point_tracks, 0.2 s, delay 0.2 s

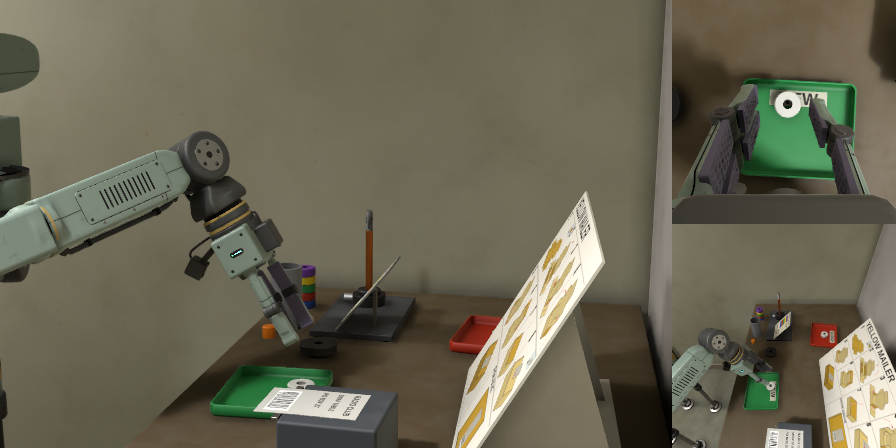R -61 133 1382, 49 86 11, -12 19 -97, 47. Base. Camera 1313, 0 -98 -19
0: (243.0, 245.4, 1.369)
1: (293.0, 316.6, 1.415)
2: (284.5, 331.2, 1.349)
base: (0.000, 0.000, 0.000)

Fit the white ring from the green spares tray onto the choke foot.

0: (248.3, 258.5, 1.368)
1: (298.1, 329.4, 1.414)
2: (289.7, 344.6, 1.349)
